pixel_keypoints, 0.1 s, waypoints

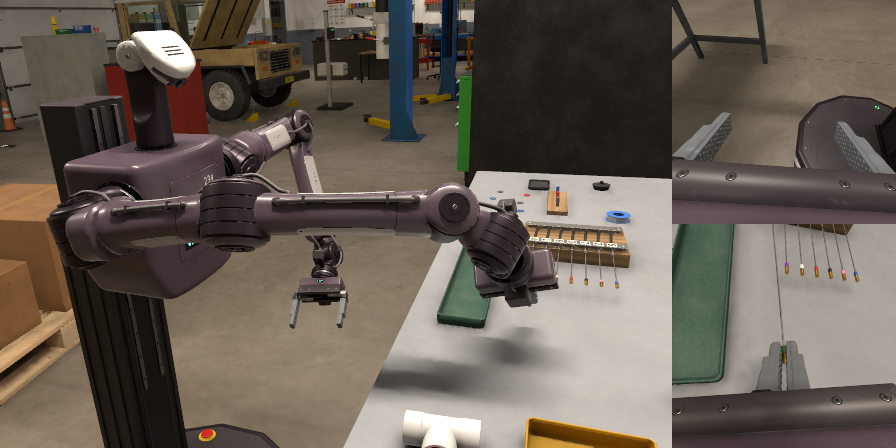R 309 116 899, 46 44 77, 89 -19 -42, 5. L -49 241 1368, -13 75 -65, -96 6 26, 110. Camera 1343, -5 -94 -34

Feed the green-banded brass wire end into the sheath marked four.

R673565502683608500695605503 L486585500454645500505644500
